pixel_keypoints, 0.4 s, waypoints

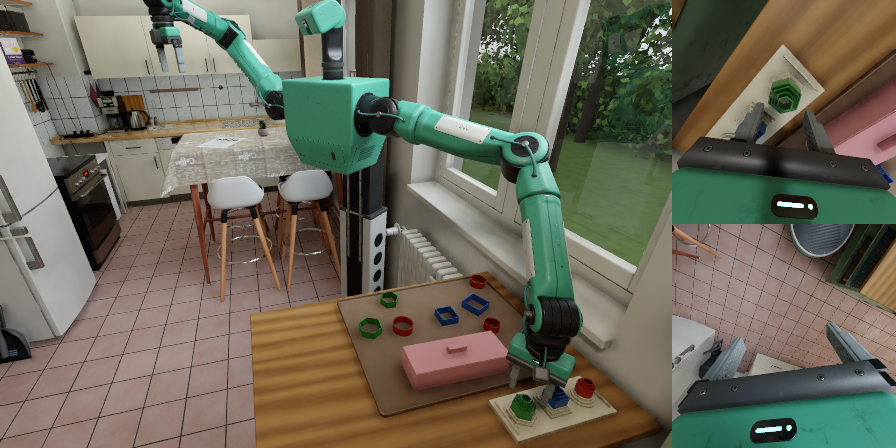R -553 -528 1177, 3 89 45, 75 28 -60, 110. L 422 363 758, 3 89 45, -74 -29 61, 53. Base. Camera 757, -2 -89 -45

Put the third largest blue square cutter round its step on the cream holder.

R329207500329267500347268500 L707645556675699538714710568 B500500500
